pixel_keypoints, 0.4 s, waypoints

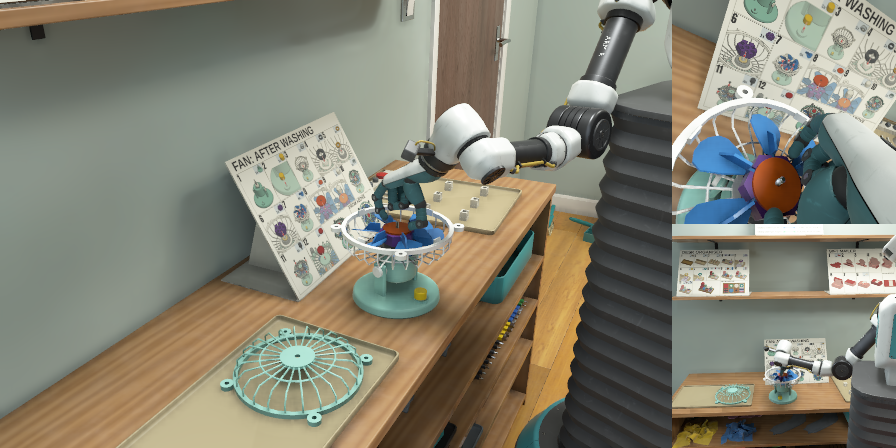R 115 2 1149, -5 94 34, -67 -28 68, 36, tips 15 12 110, 15 81 111, 6 45 63, -10 43 56, -22 42 51. Base. Camera 627, -2 -91 -41

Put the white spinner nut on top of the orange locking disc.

R566400496570500498550489495t500500501i500500501m500499511r501496507l501498506 B500500500
